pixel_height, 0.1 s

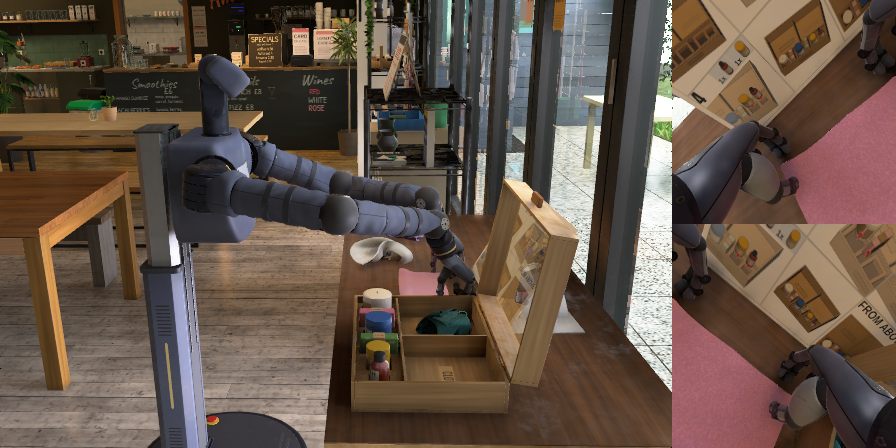R 291 719 1623, -26 97 -1, 97 26 4, 36, tips 15 21 124, 24 73 125, 6 72 125, -10 40 66, -21 39 59. L 302 720 1834, -26 97 4, -96 -26 14, 35, tips 15 -22 125, 24 -72 125, 6 -72 125, -10 -40 66, -22 -39 60. Base. Camera 743, 0 30 95, 100 2 0

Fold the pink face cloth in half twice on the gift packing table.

R448299023500500501499t500500500i500500500m500500500r500500499l501500500 L441270022500500501499t500500500i500500500m500500500r500500500l500500500 B500500500
